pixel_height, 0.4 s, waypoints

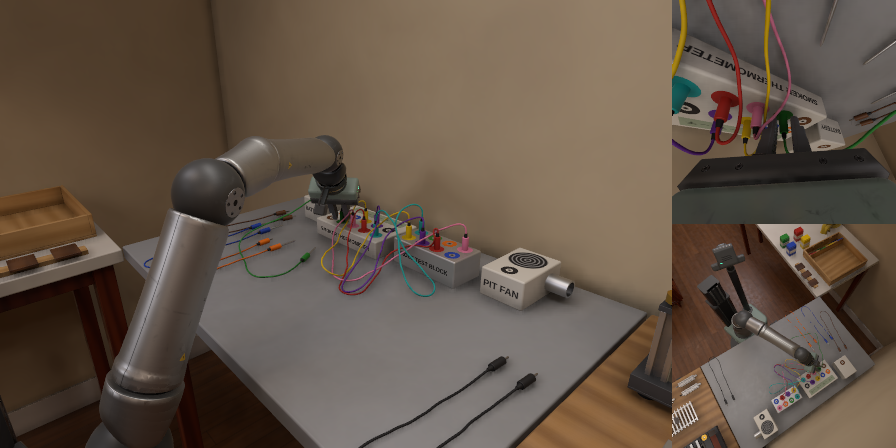R -1 401 1074, 13 81 57, -97 0 23, 18. Base. Camera 469, -1 37 93, 100 3 0

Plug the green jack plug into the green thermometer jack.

R339209082499499500501 B500500500
